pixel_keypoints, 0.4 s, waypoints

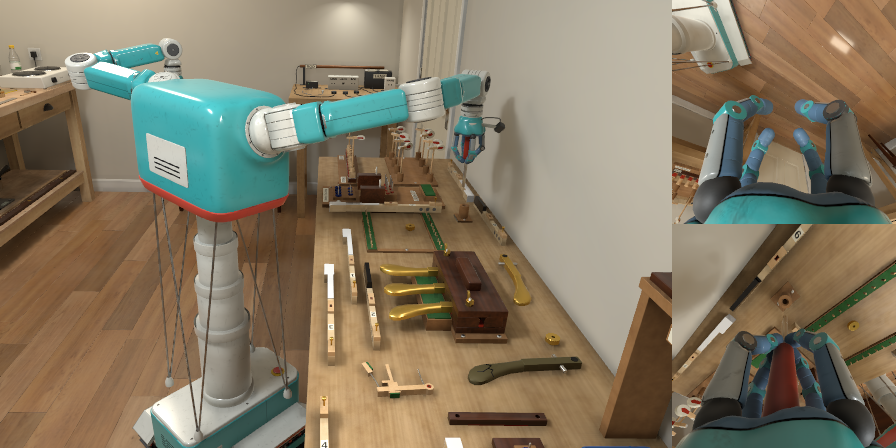R 374 -185 1477, 0 91 41, -100 3 -6, 7, tips 0 -10 121, 10 0 121, 0 10 121, -10 0 121. L -571 -406 1854, -2 91 41, -98 -9 16, 37, tips 0 25 123, 25 0 123, 0 -25 123, -25 0 123. Base. Camera 1460, 2 -91 -41

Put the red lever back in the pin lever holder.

R636361505635422504629422505t500520486i474495480m499476482r529496476 L338280500333330500350331500t500500500i500500500m500500500r500500500
